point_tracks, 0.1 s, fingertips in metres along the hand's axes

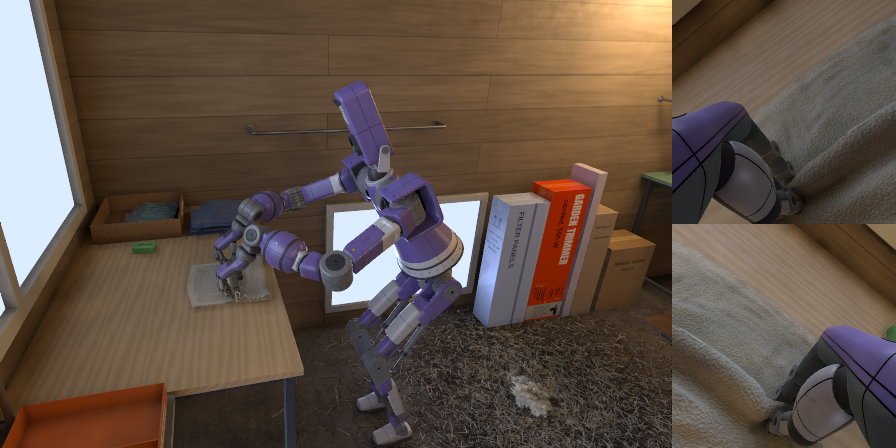R -395 149 1669, 3 91 42, -96 14 -24, 1, tips 14 36 125, 21 51 126, 4 52 126, -13 47 122. L -345 222 1504, 3 91 42, 96 -14 23, 3, tips 15 -33 125, 22 -51 126, 3 -51 126, -13 -47 121. Base. Camera 837, 2 -92 -40
0: (223.2, 234.1, 1.619)
1: (230.3, 263.0, 1.672)
2: (224.6, 263.9, 1.667)
3 thumb: (0.014, 0.036, 0.125)
4 index: (0.021, 0.051, 0.126)
5 middle: (0.004, 0.052, 0.126)
6 ring: (-0.013, 0.047, 0.122)
10: (226.0, 258.6, 1.453)
11: (234.2, 289.7, 1.506)
12: (227.1, 290.9, 1.501)
13 thumb: (0.015, -0.033, 0.125)
14 index: (0.022, -0.051, 0.126)
15 middle: (0.003, -0.051, 0.126)
16 ring: (-0.013, -0.047, 0.121)
base: (0.000, 0.000, 0.000)

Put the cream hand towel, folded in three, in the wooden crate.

0: (223.2, 233.6, 1.618)
1: (230.2, 262.6, 1.671)
2: (224.7, 263.4, 1.666)
3 thumb: (0.019, 0.073, 0.106)
4 index: (0.019, 0.029, 0.115)
5 middle: (0.005, 0.040, 0.119)
10: (225.9, 258.4, 1.452)
11: (233.7, 289.7, 1.505)
12: (227.6, 290.7, 1.500)
13 thumb: (0.019, -0.070, 0.108)
14 index: (0.018, -0.029, 0.115)
15 middle: (0.005, -0.040, 0.120)
